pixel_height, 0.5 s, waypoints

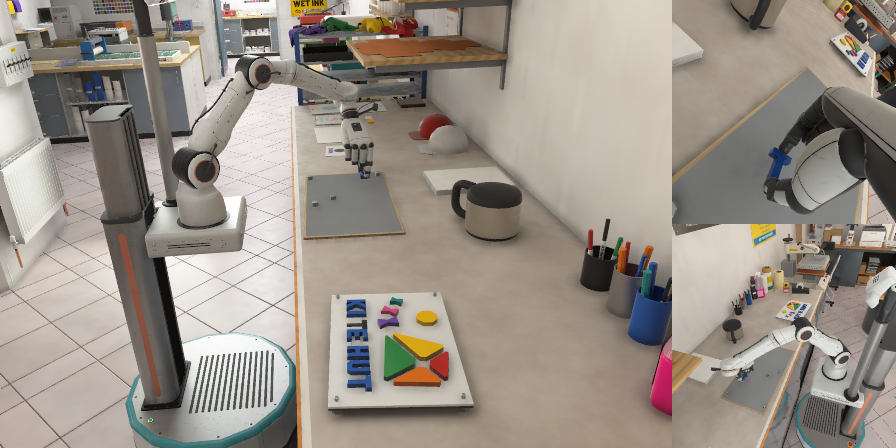R 77 689 1905, 0 100 1, 27 1 -96, 24, tips 21 35 177, 21 97 178, 9 63 90, -14 59 80, -31 59 73. Base. Camera 764, -2 43 90, 100 4 0

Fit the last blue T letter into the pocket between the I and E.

R365184077499475500485t501511498i501489498m500501499r499501499l500500500 B500500500
